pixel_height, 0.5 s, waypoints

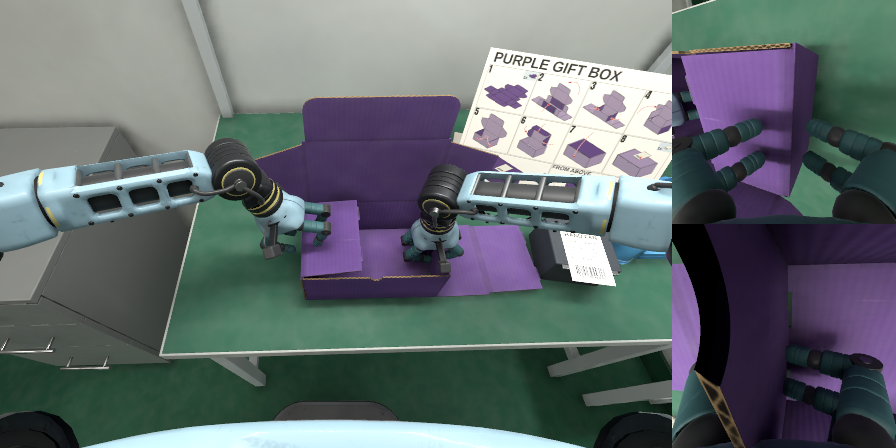R 200 627 326, 14 99 2, -99 14 -3, 0, tips 19 -7 109, 19 7 108, -19 5 106, -19 -9 106. L -53 542 312, 41 91 1, -91 41 -2, 37, tips 19 27 112, 19 -27 111, -19 -27 111, -19 27 111. Base. Head 0 57. Camera 640, 0 84 54, 100 0 0

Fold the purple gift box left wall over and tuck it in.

R428254013500500500501t500504498i500494496m500496499r500503498 L311253042499500548501t500500500i500499500m500499501r500500500 B500500499 E500499
